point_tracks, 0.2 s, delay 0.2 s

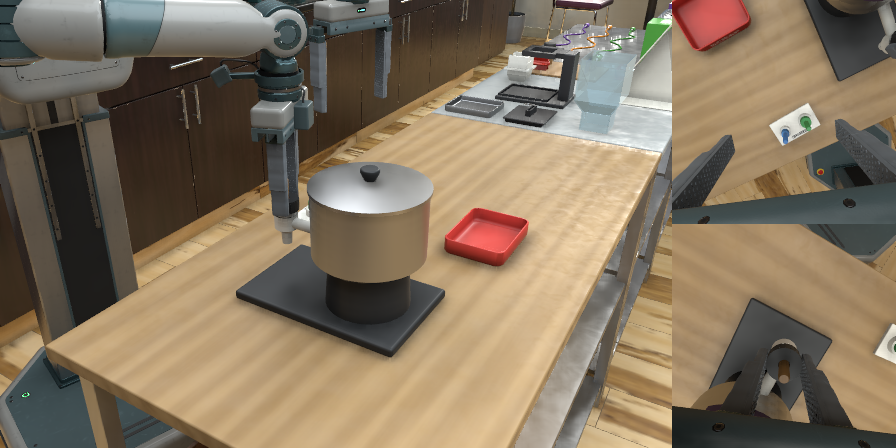R -78 -36 990, 1 89 46, 23 -45 86, 41. L 27 -225 1133, 1 89 46, -78 29 -55, 128. Base. Camera 568, -1 -89 -46
0: (280.9, 125.8, 0.935)
1: (278.5, 208.3, 0.963)
2: (290.4, 191.9, 1.016)
10: (350.9, 26.8, 1.078)
11: (317.4, 104.3, 1.092)
12: (381.3, 89.0, 1.174)
base: (0.000, 0.000, 0.000)

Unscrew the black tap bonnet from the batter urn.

0: (280.6, 125.9, 0.934)
1: (295.2, 204.9, 0.974)
2: (273.6, 195.1, 1.006)
10: (350.9, 26.8, 1.078)
11: (317.4, 104.3, 1.092)
12: (381.3, 89.1, 1.174)
